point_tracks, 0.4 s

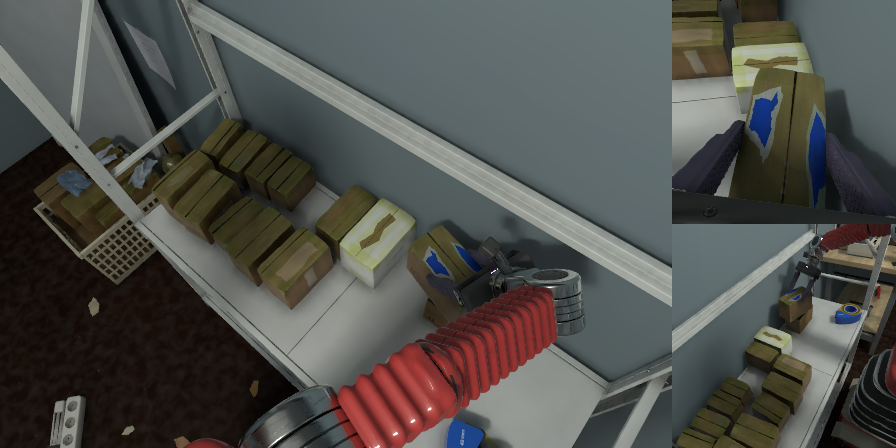R 229 86 907, -27 -8 96, 85 -49 20, 87. Camera 1095, -8 -50 -86
0: (488.0, 279.2, 0.792)
1: (430.0, 281.4, 0.897)
2: (473.8, 253.4, 0.918)

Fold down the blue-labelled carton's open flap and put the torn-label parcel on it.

0: (526.0, 298.0, 0.778)
1: (462.2, 302.0, 0.880)
2: (501.5, 270.0, 0.905)
